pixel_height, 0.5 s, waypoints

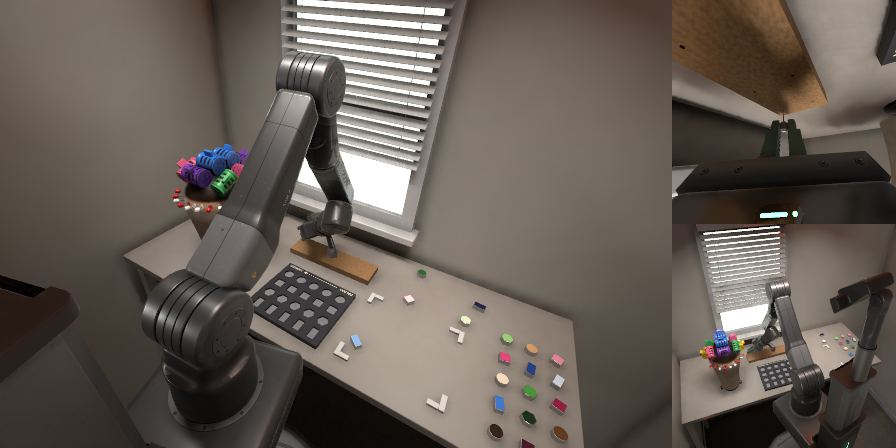R -60 623 862, -41 68 60, -82 0 -57, 10. Base. Camera 672, 4 56 83, 100 -6 0

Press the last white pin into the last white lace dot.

R305224085500500499490
